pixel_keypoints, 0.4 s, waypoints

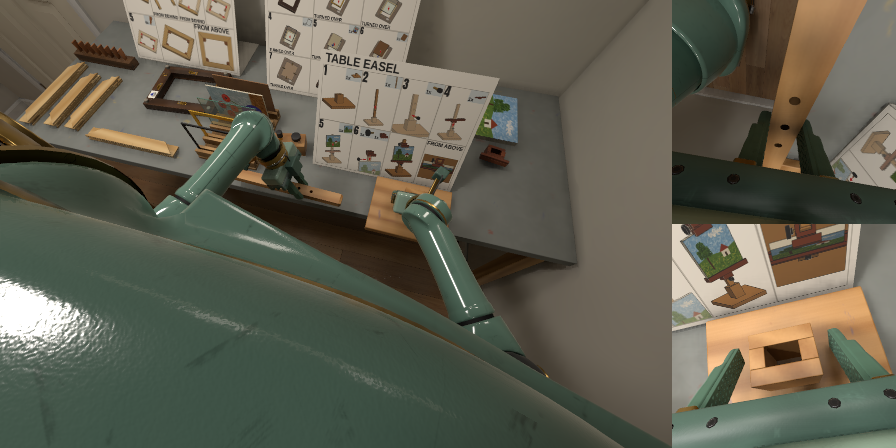R 209 -67 711, 17 -26 95, 97 23 -11, 92. L -95 -94 714, 36 47 81, 28 -88 39, 29. Base. Head 30 66. Camera 1482, 0 -40 -92

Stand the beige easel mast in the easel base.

R586488412557464428602478426 L441405492467440491462457497 B500500500
